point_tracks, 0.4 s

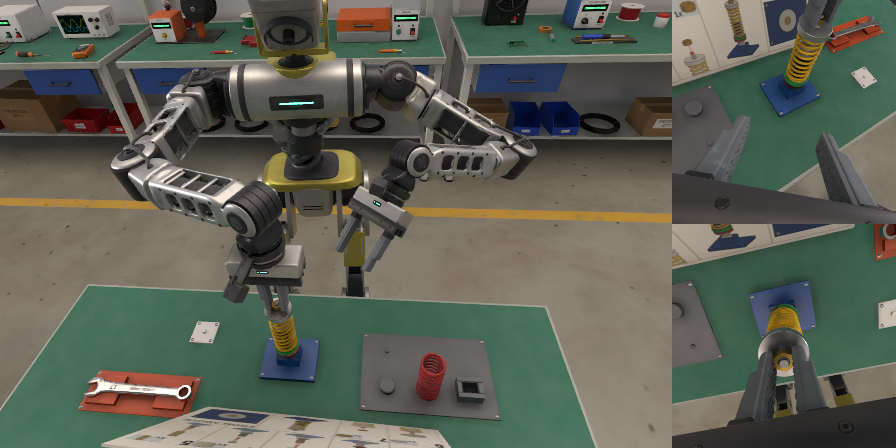R -102 133 668, 5 74 67, -100 -2 9, 16. L 35 60 743, -49 86 11, -69 -46 55, 62. Base. Camera 740, -5 -74 -67
0: (263.4, 253.0, 0.587)
1: (285.8, 301.6, 0.666)
2: (265.0, 300.7, 0.669)
10: (385.5, 199.4, 0.730)
11: (338.6, 243.8, 0.766)
12: (369.6, 265.6, 0.721)
base: (0.000, 0.000, 0.000)

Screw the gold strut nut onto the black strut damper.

0: (264.5, 254.6, 0.587)
1: (279.1, 306.0, 0.663)
2: (273.0, 298.5, 0.675)
10: (385.5, 199.5, 0.730)
11: (338.6, 243.9, 0.765)
12: (369.7, 265.7, 0.720)
